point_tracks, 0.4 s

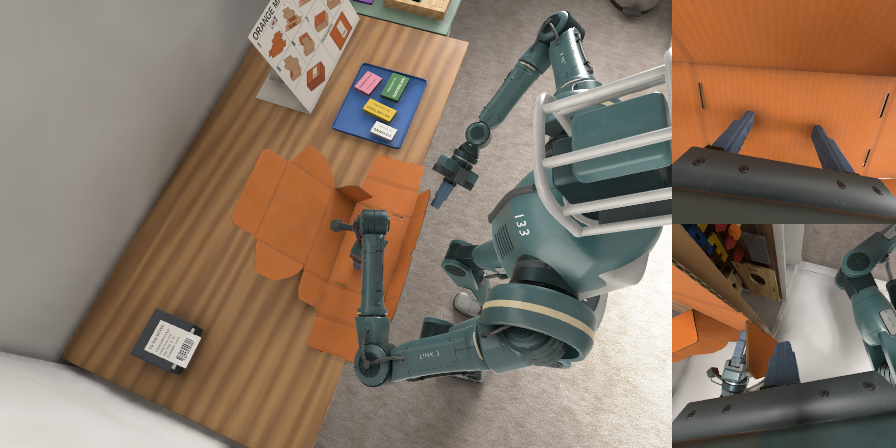R 273 -56 1257, -49 85 20, 85 42 30, 0. L 78 73 1226, -2 36 93, 48 -81 32, 80. Base. Camera 1171, -6 -40 -91
0: (459.5, 163.9, 1.233)
1: (432.5, 200.8, 1.254)
2: (438.3, 204.1, 1.260)
10: (368.6, 235.5, 1.114)
11: (373.1, 235.1, 1.242)
12: (355.6, 266.5, 1.210)
base: (0.000, 0.000, 0.000)

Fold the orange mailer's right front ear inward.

0: (438.9, 154.1, 1.219)
1: (413.3, 192.5, 1.240)
2: (419.6, 195.7, 1.246)
10: (369.0, 236.7, 1.120)
11: (373.8, 236.2, 1.248)
12: (356.4, 267.5, 1.216)
